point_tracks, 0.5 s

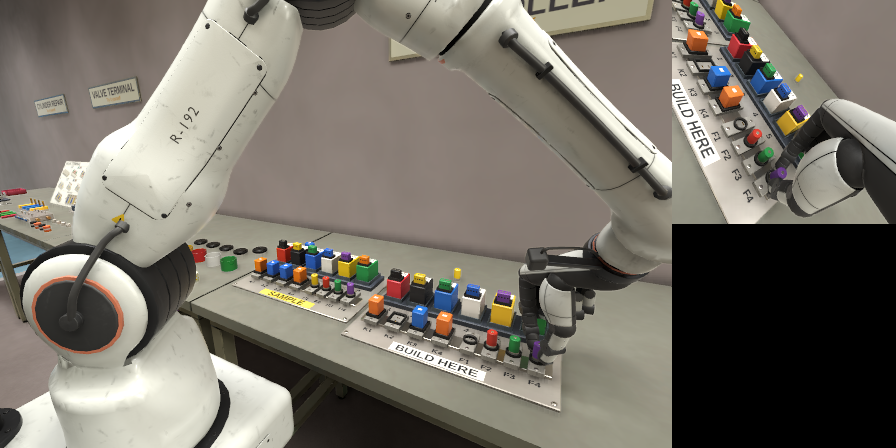R 329 196 534, 4 96 29, 6 -29 95, 3, tips 21 49 176, 23 83 178, 9 64 89, -15 61 79, -31 60 72. Base. Camera 1150, -4 -96 -28
0: (550.2, 276.7, 0.499)
1: (543.0, 349.0, 0.523)
2: (535.4, 339.7, 0.545)
3: (0.021, 0.049, 0.176)
4: (0.023, 0.083, 0.178)
5: (0.009, 0.064, 0.089)
6: (-0.015, 0.061, 0.079)
7: (-0.031, 0.060, 0.072)
base: (0.000, 0.000, 0.000)

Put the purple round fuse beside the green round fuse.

0: (549.9, 275.8, 0.499)
1: (545.8, 351.9, 0.515)
2: (532.5, 335.7, 0.554)
3: (0.021, 0.036, 0.176)
4: (0.022, 0.098, 0.177)
5: (0.009, 0.064, 0.092)
6: (-0.015, 0.060, 0.081)
7: (-0.031, 0.060, 0.076)
